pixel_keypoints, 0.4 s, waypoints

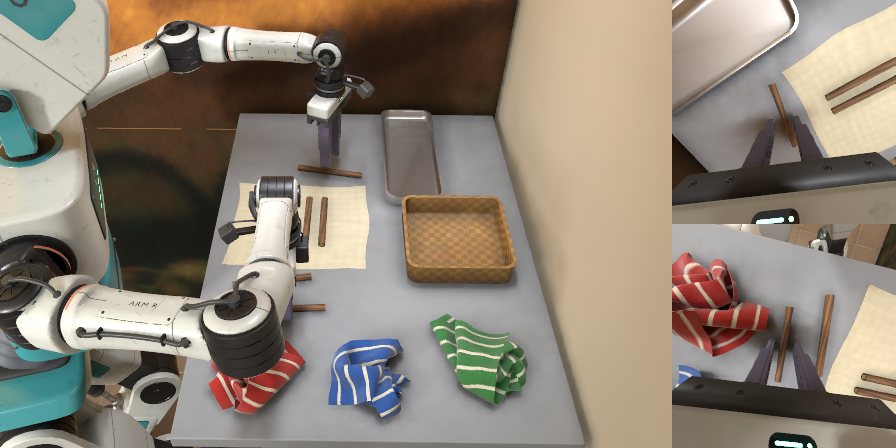R -91 146 1190, 0 73 68, -5 -68 73, 34. L -14 -153 1456, -1 73 68, -39 63 -67, 35. Base. Camera 938, 0 -73 -68

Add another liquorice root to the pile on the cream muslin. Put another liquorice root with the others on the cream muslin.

L493342511490419510496398512
